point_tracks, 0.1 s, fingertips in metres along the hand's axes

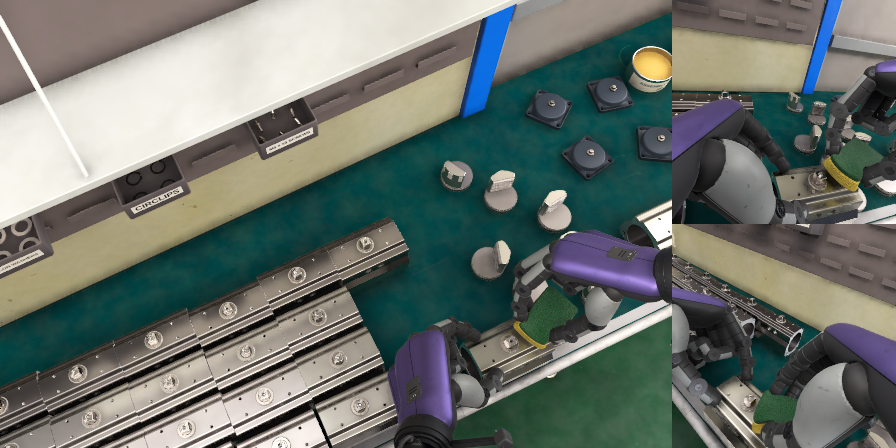R 369 169 1198, -27 62 74, -72 -64 27, 43, tips 26 44 219, 42 112 220, 11 114 220, -17 71 113, -38 69 102. L 264 240 1212, 67 2 74, 42 81 -40, 33, tips 27 -40 218, 27 -121 220, 11 -77 116, -18 -73 103, -38 -71 94. Camera 1322, -3 -42 -91
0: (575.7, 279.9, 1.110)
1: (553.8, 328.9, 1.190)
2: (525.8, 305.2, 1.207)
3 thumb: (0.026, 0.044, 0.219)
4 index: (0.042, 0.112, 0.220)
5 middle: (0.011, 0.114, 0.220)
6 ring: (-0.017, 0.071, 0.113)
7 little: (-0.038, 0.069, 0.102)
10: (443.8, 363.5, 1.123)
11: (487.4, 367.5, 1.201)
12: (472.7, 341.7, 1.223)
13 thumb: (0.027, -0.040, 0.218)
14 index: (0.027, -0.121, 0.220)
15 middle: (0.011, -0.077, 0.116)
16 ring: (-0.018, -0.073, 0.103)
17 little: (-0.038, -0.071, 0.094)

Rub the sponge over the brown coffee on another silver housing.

0: (590.3, 274.0, 1.089)
1: (563.6, 321.1, 1.171)
2: (541.8, 302.8, 1.184)
3 thumb: (0.026, 0.051, 0.218)
4 index: (0.041, 0.108, 0.219)
5 middle: (0.011, 0.110, 0.219)
7 little: (-0.037, 0.069, 0.102)
10: (444.3, 364.3, 1.129)
11: (485.6, 365.3, 1.210)
12: (475.1, 347.1, 1.225)
13 thumb: (0.026, -0.048, 0.217)
14 index: (0.027, -0.113, 0.219)
17 little: (-0.037, -0.070, 0.094)
